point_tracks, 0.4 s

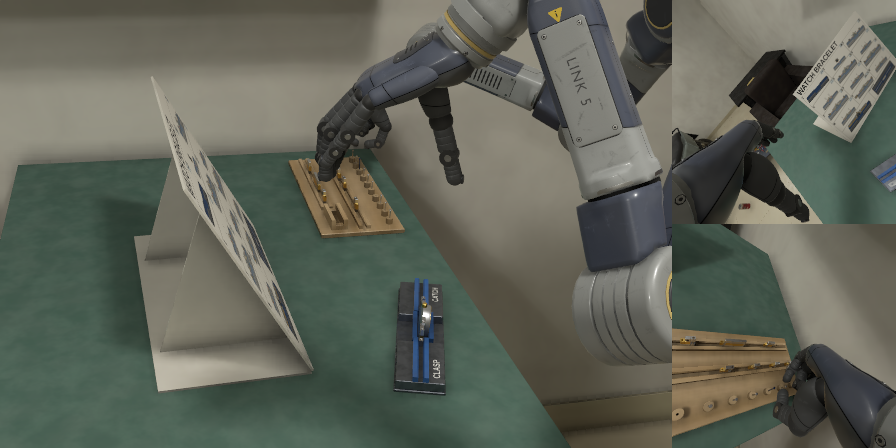R 48 -139 1696, -2 89 46, -89 -22 40, 3, tips 17 34 106, 18 60 108, 6 43 74, -10 40 66, -22 39 59. L 54 -54 877, -4 90 44, 99 10 -13, 96, tips 15 12 123, 21 -106 124, 4 -106 125, -13 -107 122, -28 -104 102. Base. Camera 676, 3 -90 -44
0: (363.1, 85.4, 1.640)
1: (366.7, 148.8, 1.691)
2: (355.7, 146.4, 1.700)
3: (0.017, 0.034, 0.106)
4: (0.018, 0.060, 0.108)
5: (0.006, 0.043, 0.074)
6: (-0.010, 0.040, 0.066)
7: (-0.022, 0.039, 0.059)
10: (400.1, 42.2, 0.824)
11: (452.7, 172.0, 0.869)
12: (331.6, 160.4, 0.884)
13: (0.015, 0.012, 0.123)
14: (0.021, -0.106, 0.124)
15: (0.004, -0.106, 0.125)
16: (-0.013, -0.107, 0.122)
17: (-0.028, -0.104, 0.102)
base: (0.000, 0.000, 0.000)

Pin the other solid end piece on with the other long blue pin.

0: (362.9, 89.4, 1.644)
1: (366.4, 152.4, 1.696)
2: (355.4, 150.0, 1.705)
3: (0.017, 0.034, 0.107)
4: (0.019, 0.060, 0.108)
5: (0.006, 0.044, 0.074)
7: (-0.021, 0.039, 0.059)
10: (400.1, 42.3, 0.824)
11: (452.7, 172.1, 0.869)
12: (331.6, 160.4, 0.884)
